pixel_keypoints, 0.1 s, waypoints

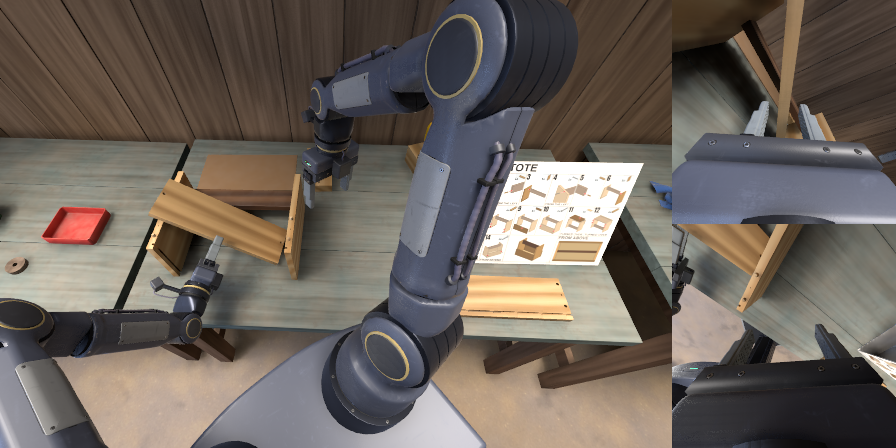R -18 -70 707, -8 65 75, 77 -44 46, 88. L -320 56 845, 13 -80 58, 51 -45 -73, 43. Base. Head -38 56. Camera 831, 0 -56 -83

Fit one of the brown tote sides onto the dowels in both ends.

R495385500 L365586510384519507378532507 B500500500 E500500
